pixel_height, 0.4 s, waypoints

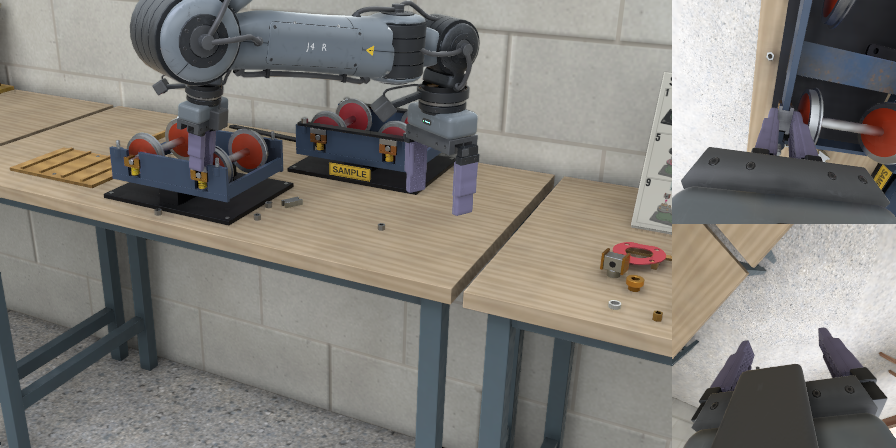R 141 428 1120, 0 100 0, 53 0 -85, 94. L -259 527 1555, -11 99 6, 47 0 88, 19. Base. Camera 638, 0 39 92, 100 0 0

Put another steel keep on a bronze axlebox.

R437192211 L200157119500499500515 B500500500
